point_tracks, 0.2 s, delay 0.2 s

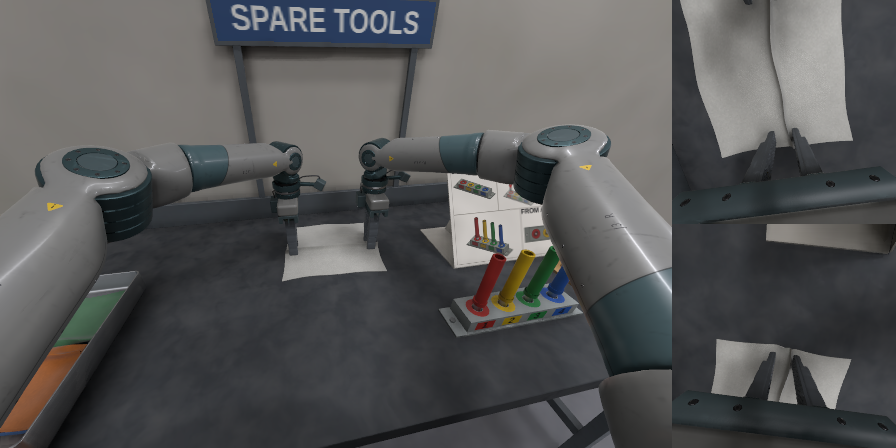R 100 51 747, 0 85 52, 13 52 -84, 31. L -123 66 722, 0 85 53, 13 52 -84, 30. Base. Head -11 32. Camera 449, 0 -85 -53
0: (371.5, 204.2, 0.684)
1: (366.4, 235.1, 0.768)
2: (370.5, 244.9, 0.725)
10: (288.5, 209.3, 0.659)
11: (292.4, 251.1, 0.701)
12: (292.7, 240.7, 0.743)
base: (0.000, 0.000, 0.000)
head: (-0.201, 0.550)

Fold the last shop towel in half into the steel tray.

0: (371.6, 205.2, 0.686)
1: (366.6, 236.3, 0.768)
2: (370.4, 245.6, 0.728)
10: (288.2, 210.2, 0.661)
11: (292.4, 251.8, 0.703)
12: (292.7, 241.5, 0.745)
